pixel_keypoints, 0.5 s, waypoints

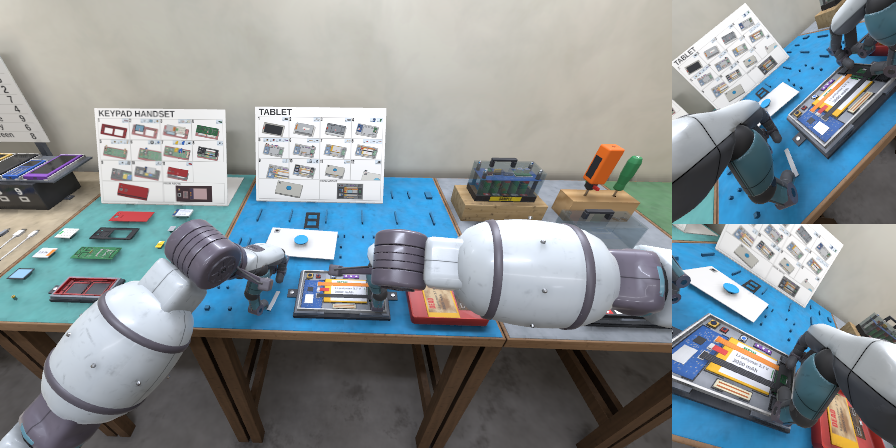R 93 151 694, 1 77 64, 14 -63 76, 21, tips 23 30 132, 25 87 134, 9 55 93. L -144 154 686, 0 78 62, -30 59 -74, 34, tips 23 -20 138, 23 -96 140, 9 -54 92. Base. Camera 557, 0 -80 -60

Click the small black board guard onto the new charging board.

R544550517539614518540597510t501505500i500495499m500499496 L427543502430613505439589498t500501501i500499500m500500500 B500500500
